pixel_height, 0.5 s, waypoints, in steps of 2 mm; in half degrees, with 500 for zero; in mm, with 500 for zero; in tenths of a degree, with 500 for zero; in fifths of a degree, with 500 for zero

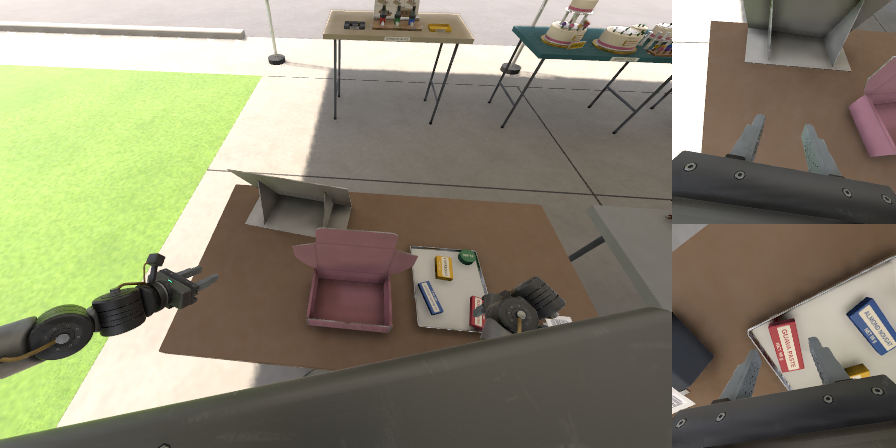R 453 748 204, 3 100 7, -94 0 33, 61. L -364 636 289, 31 66 68, 91 0 -42, 48. Base. Head -10 54. Camera 1616, 0 81 59, 100 0 0

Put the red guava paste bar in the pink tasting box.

R478318401500500500479 L204273490 E501500
